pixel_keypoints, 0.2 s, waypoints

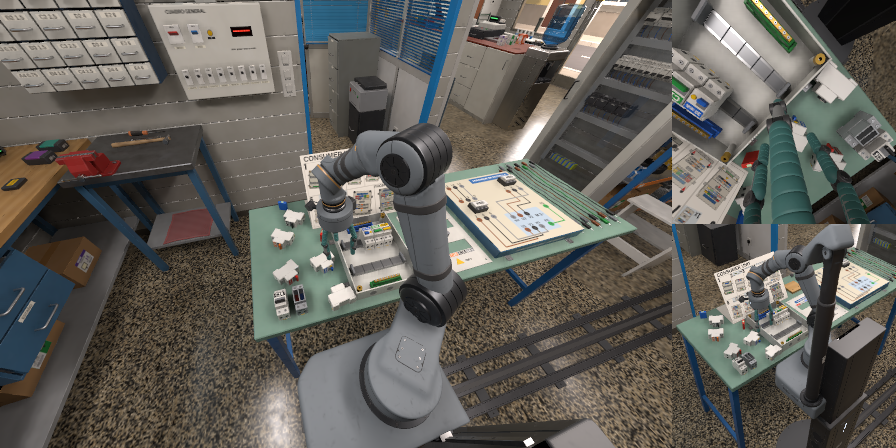R 11 82 768, 8 67 73, 21 71 -67, 77. Base. Camera 734, 0 -68 -73

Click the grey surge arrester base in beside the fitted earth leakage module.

R479518458484536464495568462
